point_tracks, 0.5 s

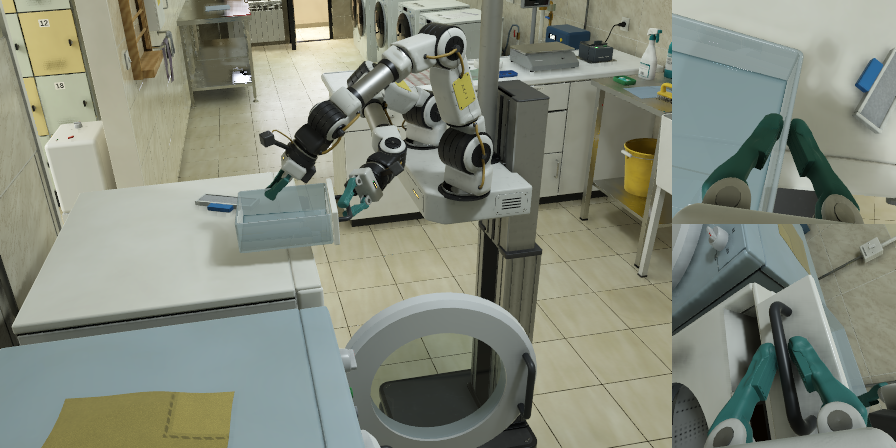R 23 -34 1292, -52 62 -59, -43 -79 -44, 9. L -136 -68 1339, -61 73 30, -10 -45 89, 3. Camera 1798, -5 -89 -45
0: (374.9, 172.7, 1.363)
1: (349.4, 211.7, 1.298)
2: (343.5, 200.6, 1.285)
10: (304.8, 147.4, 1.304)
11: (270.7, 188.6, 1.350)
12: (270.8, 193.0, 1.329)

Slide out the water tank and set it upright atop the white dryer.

0: (326.9, 175.8, 1.367)
1: (291.9, 211.3, 1.309)
2: (287.5, 203.3, 1.301)
10: (254.5, 146.6, 1.327)
11: (223.9, 185.4, 1.382)
12: (222.0, 189.1, 1.364)
